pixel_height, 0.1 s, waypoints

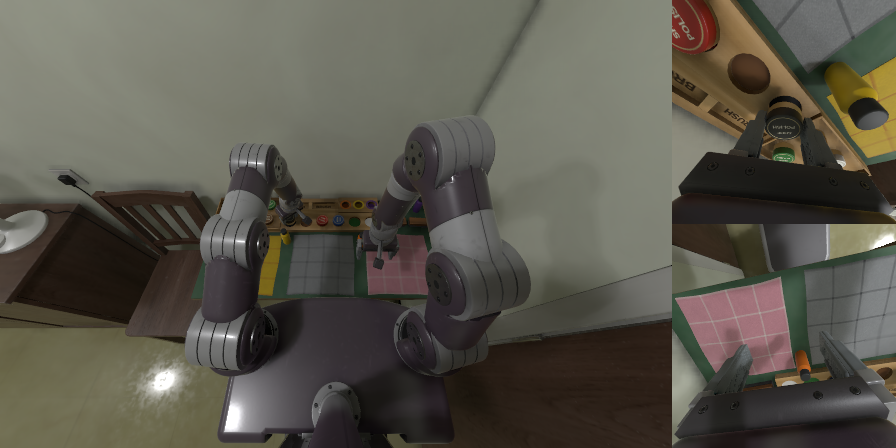R 128 694 314, 0 100 0, -100 0 0, 94. L -196 787 525, -20 96 22, -77 -2 -64, 48. Base. Head 0 58. Camera 845, 0 85 53, 100 0 0

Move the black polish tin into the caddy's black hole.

R374254152500500500500 L288218044500501500496 B500500501 E504497
